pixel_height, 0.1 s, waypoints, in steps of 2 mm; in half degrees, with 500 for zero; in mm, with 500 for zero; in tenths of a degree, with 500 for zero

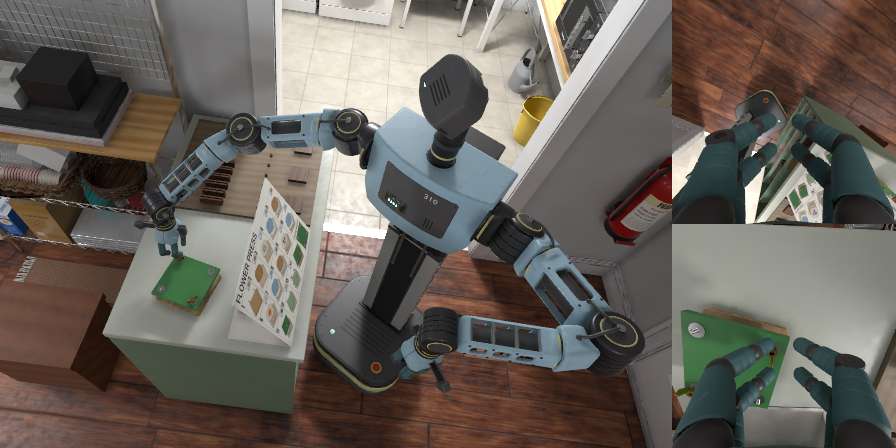R -382 1217 702, 0 100 0, 6 0 100, 19, tips 19 -18 131, 19 17 131, -19 19 131, -19 -17 131. L 266 990 295, 0 100 0, -93 1 -36, 15, tips 18 15 131, 19 -16 131, -19 -15 131, -19 16 131. Base. Camera 2142, 8 83 56, 100 -9 0

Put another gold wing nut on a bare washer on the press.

R164222480500500500501t500500500i500500500m500499500r500500500 L411363576500500501501t500500500m500500500r500500500 B500500501
